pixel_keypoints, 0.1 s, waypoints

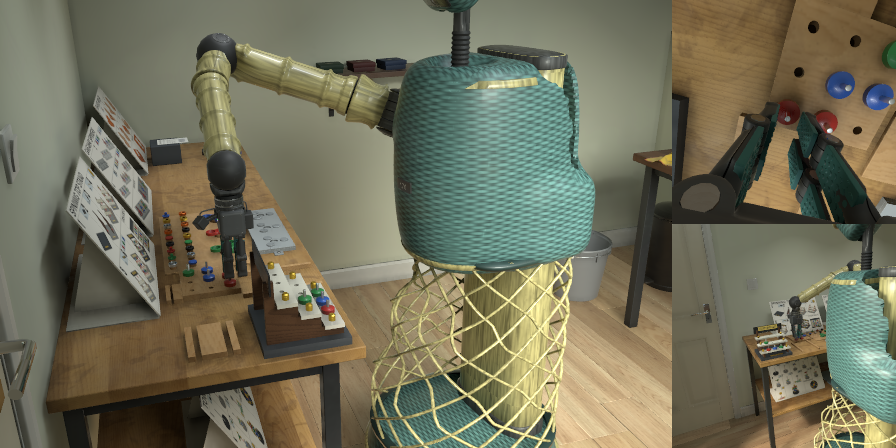R -232 99 1582, 3 93 36, -27 -34 90, 22. Base. Camera 711, -3 -93 -36

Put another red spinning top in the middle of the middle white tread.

R395498504401576503398565503 B500500499
